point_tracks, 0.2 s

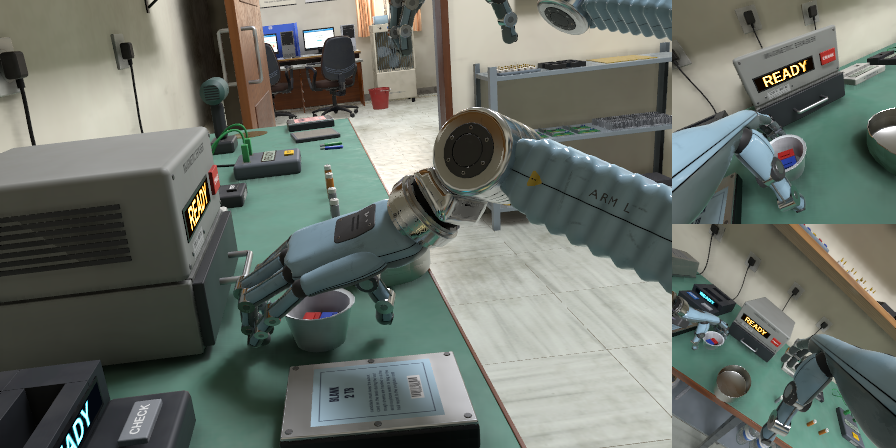R 152 -234 768, 11 95 31, -99 12 -2, 108, tips 16 23 126, 25 155 127, 7 155 127, -11 156 122, -28 156 103. L -12 92 622, 14 78 61, 99 -6 -15, 103, tips 16 -29 126, 25 -149 127, 6 -150 127, -11 -149 122, -28 -151 107. Camera 307, -11 -95 -31
0: (451.3, -67.8, 0.731)
1: (506.3, 30.9, 0.769)
2: (405.4, 42.4, 0.767)
3: (0.016, 0.023, 0.126)
4: (0.025, 0.155, 0.127)
5: (0.007, 0.155, 0.127)
6: (-0.011, 0.156, 0.122)
7: (-0.028, 0.156, 0.103)
10: (303.2, 220.7, 0.549)
11: (383.9, 310.9, 0.613)
12: (264.2, 315.6, 0.631)
13: (0.016, -0.029, 0.126)
14: (0.025, -0.149, 0.127)
15: (0.006, -0.150, 0.127)
16: (-0.011, -0.149, 0.122)
17: (-0.028, -0.151, 0.107)

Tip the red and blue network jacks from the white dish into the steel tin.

0: (451.2, -67.5, 0.731)
1: (506.2, 31.2, 0.769)
2: (405.3, 42.6, 0.767)
10: (303.5, 221.6, 0.551)
11: (383.0, 311.5, 0.615)
12: (265.5, 316.1, 0.633)
13: (0.015, -0.029, 0.126)
14: (0.026, -0.149, 0.127)
15: (0.006, -0.148, 0.127)
16: (-0.011, -0.148, 0.122)
17: (-0.028, -0.152, 0.106)
